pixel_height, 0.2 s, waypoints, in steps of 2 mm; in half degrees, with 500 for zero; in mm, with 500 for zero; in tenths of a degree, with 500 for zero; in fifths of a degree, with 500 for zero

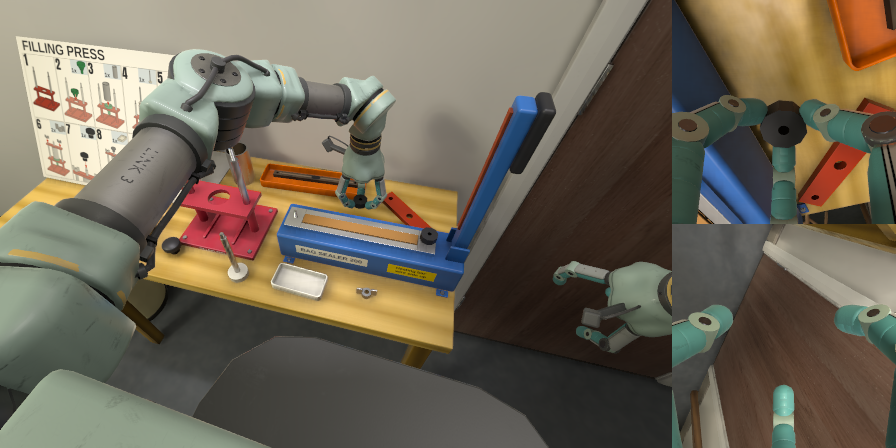R 403 489 244, -1 91 42, 25 -41 88, 80, tips 0 -48 147, 42 24 147, -42 24 147. L 55 547 527, 0 100 0, 9 0 100, 27, tips 0 21 146, 19 -11 146, -19 -11 146. Base. Head 17 50. Camera 1476, 0 77 64, 100 0 0

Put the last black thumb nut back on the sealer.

R587300494500500500501t500500500i500500500m500500500 L352191481500515500485t500491496i487507494m513507494 B500500500 E499500
